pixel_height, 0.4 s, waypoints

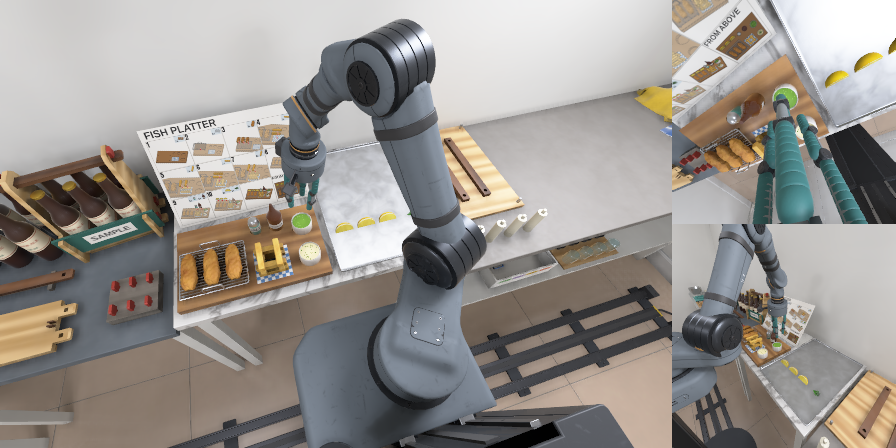R -97 656 509, -14 99 6, 89 10 44, 42. Base. Camera 801, 0 84 55, 100 0 0

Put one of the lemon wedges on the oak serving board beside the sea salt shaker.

R312198140494448497500
